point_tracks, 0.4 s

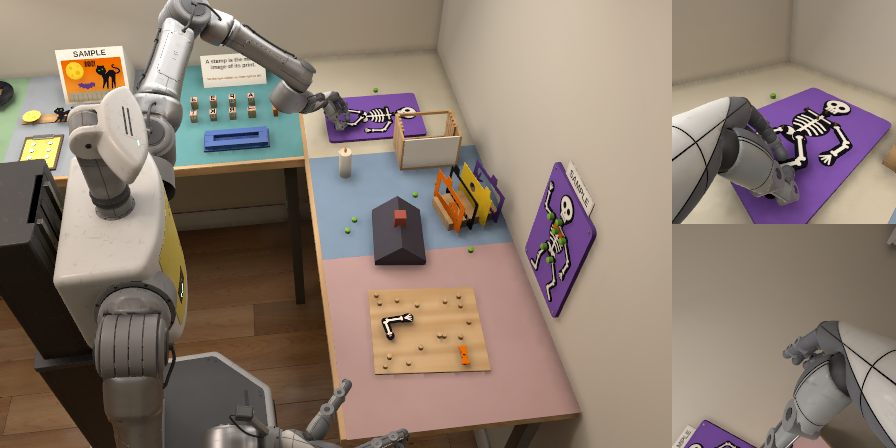R 55 292 994, 73 -53 43, 68 55 -49, 104, tips 9 -10 133, 25 112 135, 7 113 135, -11 113 131. L 30 -296 1871, 58 64 50, -29 74 -60, 0, tips 18 -40 123, 18 -65 125, 7 -48 73, -11 -45 64. Base. Camera 1233, 0 -66 -75
0: (313.0, 462.6, 0.942)
1: (343.4, 383.3, 1.024)
2: (399.3, 438.0, 0.963)
3: (0.009, -0.010, 0.133)
4: (0.025, 0.112, 0.135)
5: (0.007, 0.113, 0.135)
6: (-0.011, 0.113, 0.131)
10: (321.2, 92.1, 1.811)
11: (344.3, 124.7, 1.865)
12: (346.3, 120.2, 1.877)
13: (0.018, -0.040, 0.123)
14: (0.018, -0.065, 0.125)
15: (0.007, -0.048, 0.073)
16: (-0.011, -0.045, 0.064)
base: (0.000, 0.000, 0.000)

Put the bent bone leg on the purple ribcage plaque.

0: (313.1, 462.7, 0.942)
1: (343.5, 383.3, 1.024)
2: (399.4, 438.1, 0.964)
10: (321.1, 96.4, 1.816)
11: (344.9, 127.9, 1.872)
12: (346.6, 123.3, 1.884)
13: (0.019, -0.045, 0.121)
14: (0.020, -0.059, 0.122)
